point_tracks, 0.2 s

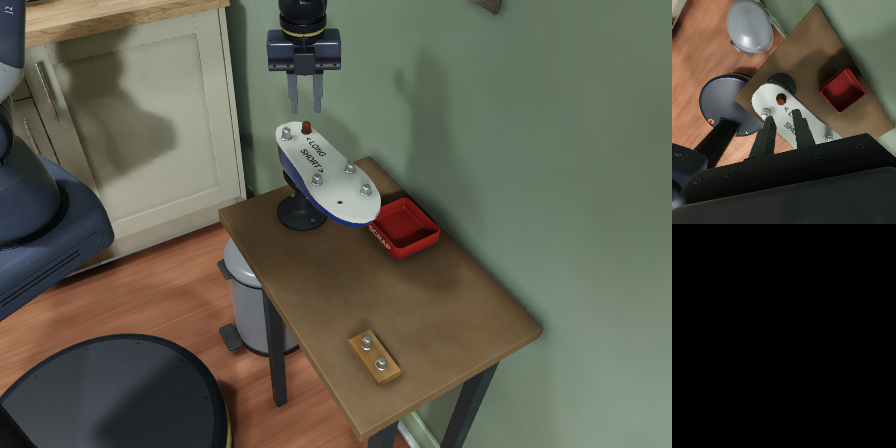R -50 -199 926, -1 72 69, 100 -4 5, 26. Camera 752, 3 -71 -71
0: (302.6, 34.1, 0.843)
1: (291.1, 103.5, 0.925)
2: (318.8, 102.8, 0.927)

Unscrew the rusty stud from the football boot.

0: (304.1, 43.6, 0.854)
1: (291.7, 110.1, 0.939)
2: (319.0, 110.5, 0.939)
